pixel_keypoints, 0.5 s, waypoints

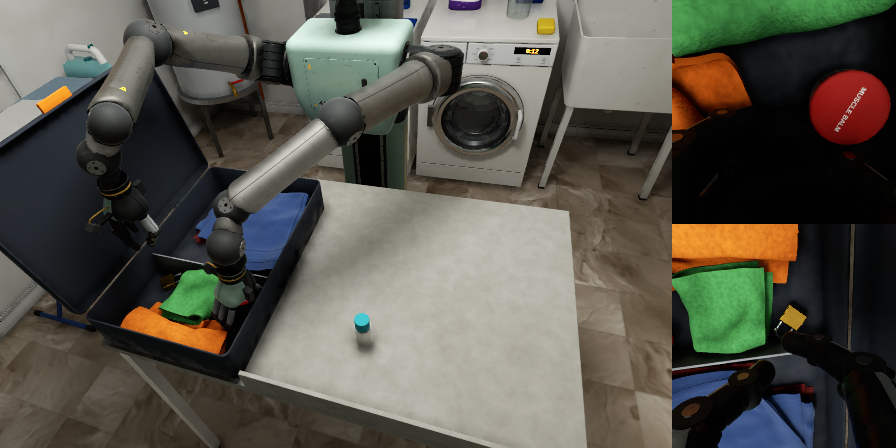R -440 34 964, 4 69 72, -94 -22 27, 52, tips 0 -16 145, 23 8 146, 0 54 146, -23 49 146. L -222 217 994, -1 74 67, 62 -52 58, 51, tips 0 35 145, 23 -25 147, 0 -33 146, -23 -22 147. Base. Camera 853, -10 -71 -70

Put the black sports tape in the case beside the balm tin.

R288464500323527499296515501t500501500i500500500m500500500r500500500 L398586500419618505392654495t500511500i500487500m500494500r500484500 B500500500
